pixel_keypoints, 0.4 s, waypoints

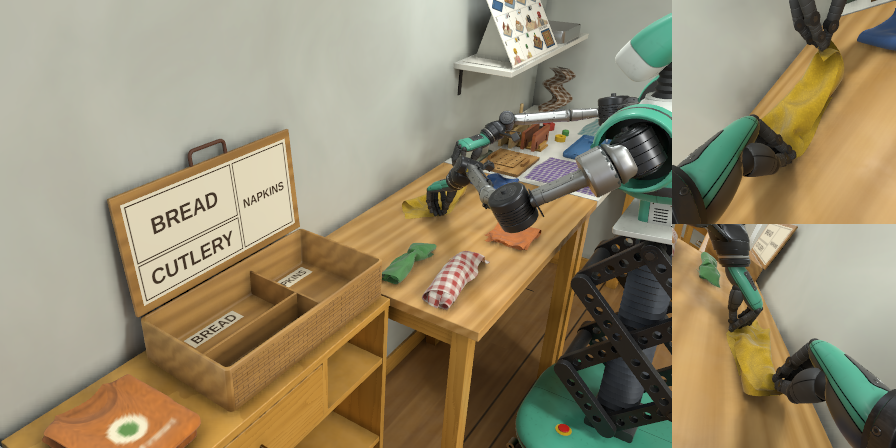R 416 -175 2128, -30 88 35, -89 -14 -43, 0, tips 16 43 124, 24 49 125, 4 50 127, -13 47 122, -28 49 109. L 335 -41 2007, -1 87 49, 52 43 -74, 0, tips 15 -47 124, 25 -48 125, 5 -46 125, -12 -47 122, -28 -49 110. Base. Camera 1712, 0 -89 -46

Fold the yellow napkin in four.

R637370500t502520490i496488495m501491495r500500500l500500500 L609429499t502480491i495510496m500505497r500500500l500500500 B500500500
